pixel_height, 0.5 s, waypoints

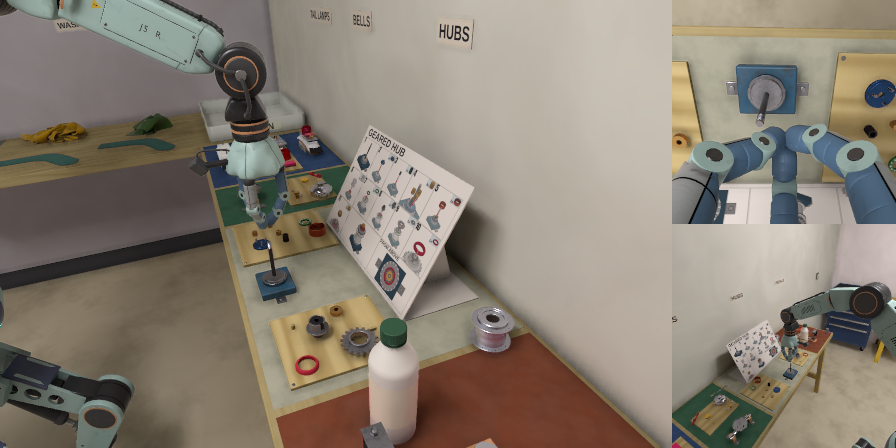R -149 355 674, -1 100 0, 16 0 99, 1, tips 0 -7 148, 8 5 148, -8 5 147. Base. Camera 490, -3 48 87, 100 6 0

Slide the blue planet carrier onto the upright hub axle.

R257224057500449499539t500479499i517509499m484509500
